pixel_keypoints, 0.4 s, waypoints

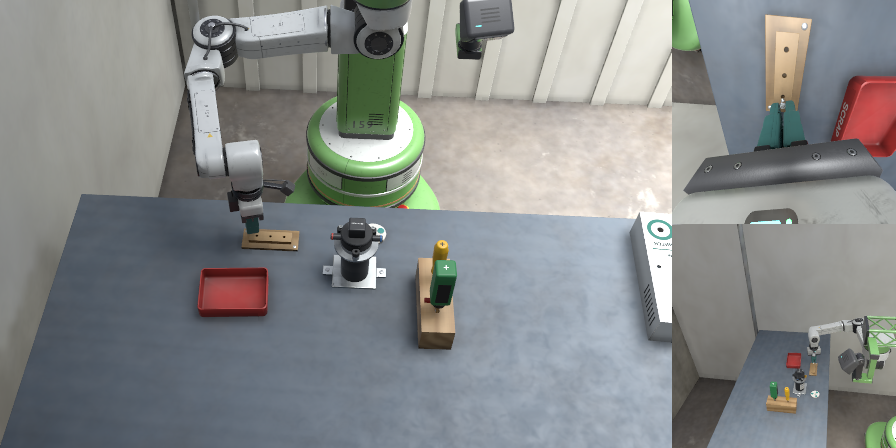R -193 4 1813, -2 62 79, 22 77 -60, 8. Base. Camera 2344, 2 -62 -78

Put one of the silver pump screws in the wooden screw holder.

R412454503415499502417509504 B500500500
